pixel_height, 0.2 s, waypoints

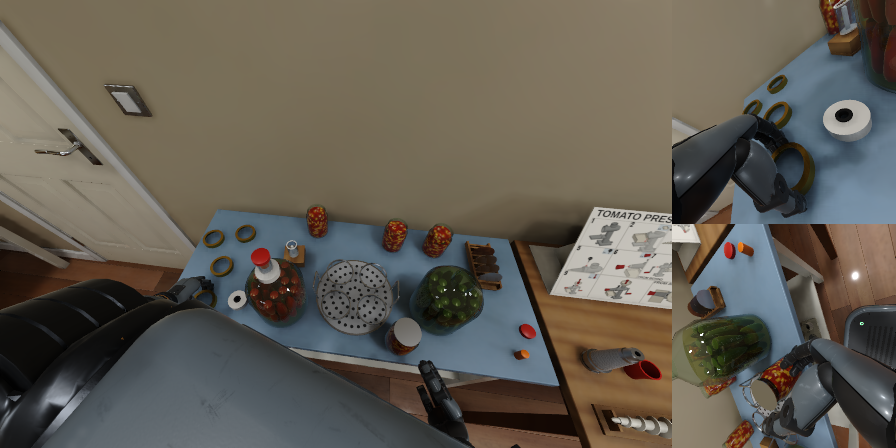R 203 627 67, -31 4 95, 34 94 7, 71, tips 17 3 124, 28 91 125, 6 91 125, -13 40 66. L -419 753 267, 1 100 0, -4 0 -100, 69, tips 17 -2 124, 27 -89 125, 6 -86 125, -13 -40 67. Base. Head 25 53. Camera 770, 0 80 60, 100 0 0

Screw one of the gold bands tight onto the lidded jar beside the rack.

R426371132510492473525t500485499i501513499m500514500r500500500 L202299018500500500482t502461495i499516499m500512497r500500497 B500500500
